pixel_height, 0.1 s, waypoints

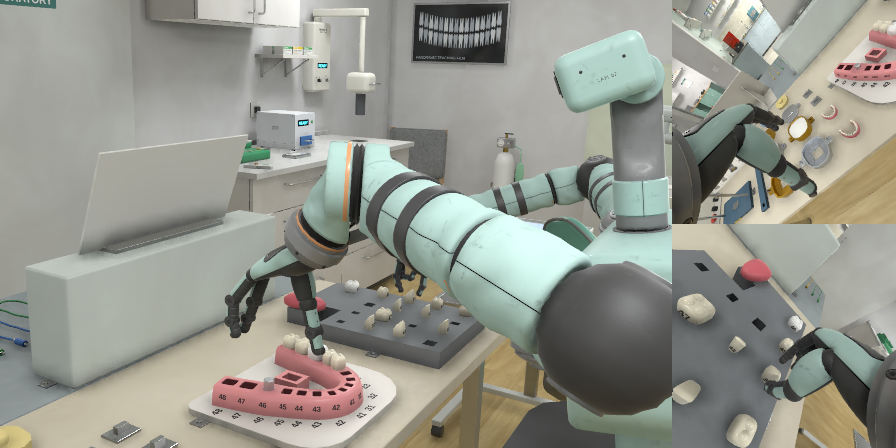R 174 491 1482, 0 100 -1, -85 0 53, 19, tips 13 17 104, 13 61 105, 6 36 63. L -55 288 706, 0 100 0, 86 0 -52, 81, tips 13 10 103, 18 -89 104, 3 -90 105. Base. Camera 556, 1 23 97, 100 -2 0

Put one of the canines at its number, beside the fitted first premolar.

R409294053500499500493t500507500i500492500m500501499 L277334267500500500500 B500500500
